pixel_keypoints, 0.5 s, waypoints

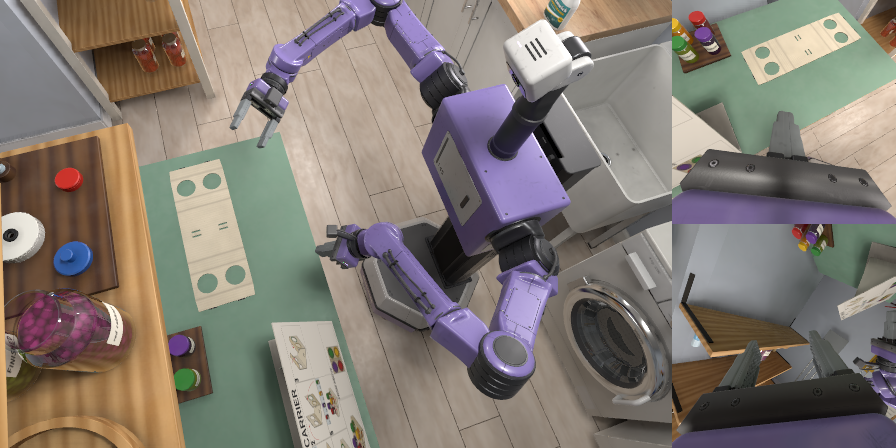R -205 -214 990, -37 89 -25, 69 45 57, 68. L -35 69 1067, -67 16 72, 30 -83 46, 0. Base. Camera 2039, 3 -37 -93

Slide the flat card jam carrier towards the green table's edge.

R420331553379369603402396528 L509550592477545576474555578 B500500500
